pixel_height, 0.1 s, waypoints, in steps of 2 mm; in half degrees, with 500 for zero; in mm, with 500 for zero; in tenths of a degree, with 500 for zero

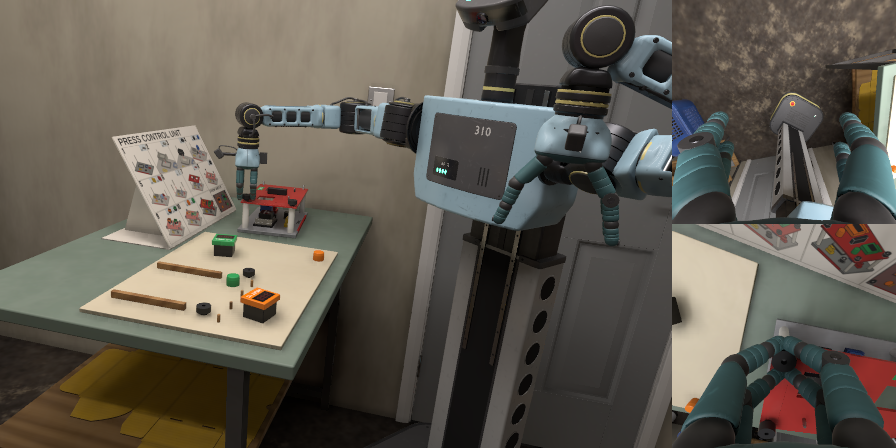R -225 326 1329, 1 100 0, -13 0 99, 0, tips 19 -5 131, 19 6 131, -19 6 131, -19 -5 130. L 297 145 597, 0 100 0, -90 0 43, 112, tips 19 66 131, 19 -66 131, -19 -66 131, -19 66 131. Base. Camera 1237, 3 28 96, 100 -9 0

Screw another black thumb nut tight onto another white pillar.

R246194456501599500500t500514493i500481489m500480489r500518490 L554220546500500500500 B499499500
